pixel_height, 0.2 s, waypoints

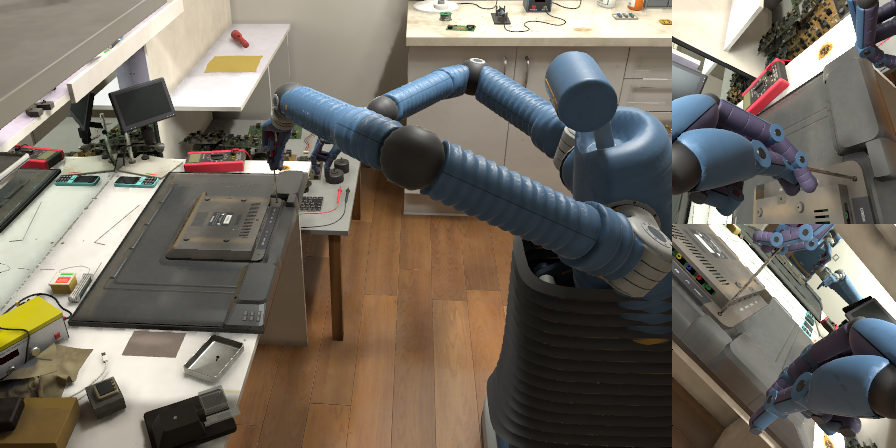R -59 866 1712, -35 94 -1, -94 -35 -4, 2, tips 16 29 144, 15 58 142, 6 33 82, -9 31 70. L -178 785 1592, -17 98 -6, 37 1 -93, 0, tips 16 -50 142, 24 -36 139, 5 -46 142, -9 -36 58. Camera 952, -1 52 85, 100 3 0

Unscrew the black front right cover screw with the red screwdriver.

R323170086500500500502t498498500i500499500m500501499r500500499 L278169154498472500500t502475491i494509495m499520490r500500501
